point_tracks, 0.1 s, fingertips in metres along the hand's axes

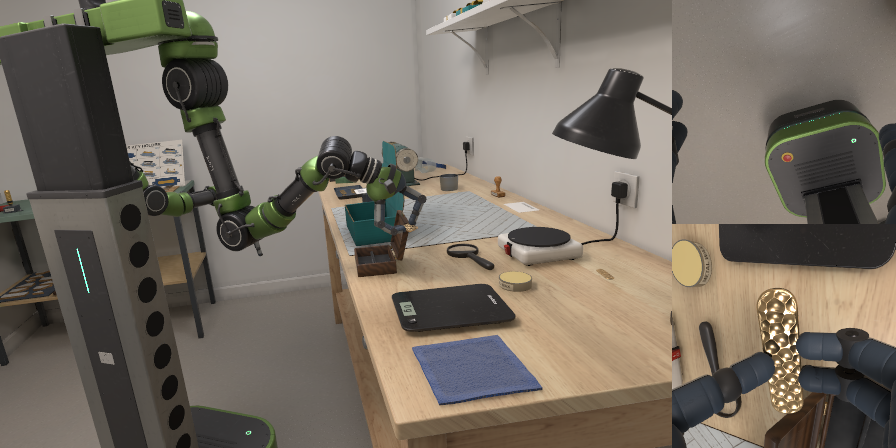R 167 10 1062, 49 86 12, -87 50 -6, 13, tips 0 -14 129, 12 16 130, -12 16 130. L -345 100 1828, 11 95 29, 72 12 -68, 126, tips 0 75 145, 12 -74 147, -12 -74 147. Base. Camera 1323, -10 -96 -28
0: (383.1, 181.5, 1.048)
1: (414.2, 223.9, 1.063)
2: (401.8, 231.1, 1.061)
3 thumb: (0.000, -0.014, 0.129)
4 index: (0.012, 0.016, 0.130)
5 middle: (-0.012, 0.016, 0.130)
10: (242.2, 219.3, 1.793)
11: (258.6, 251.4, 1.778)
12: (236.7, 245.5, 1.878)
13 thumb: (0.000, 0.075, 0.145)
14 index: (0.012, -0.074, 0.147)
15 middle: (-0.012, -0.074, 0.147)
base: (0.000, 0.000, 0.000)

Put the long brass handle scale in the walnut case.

0: (382.9, 181.4, 1.048)
1: (411.5, 225.1, 1.063)
2: (404.1, 229.5, 1.062)
3 thumb: (0.000, -0.004, 0.123)
4 index: (0.012, 0.007, 0.126)
5 middle: (-0.012, 0.008, 0.126)
10: (242.1, 219.3, 1.793)
11: (258.5, 251.4, 1.778)
12: (236.6, 245.5, 1.878)
base: (-0.015, 0.050, 0.000)
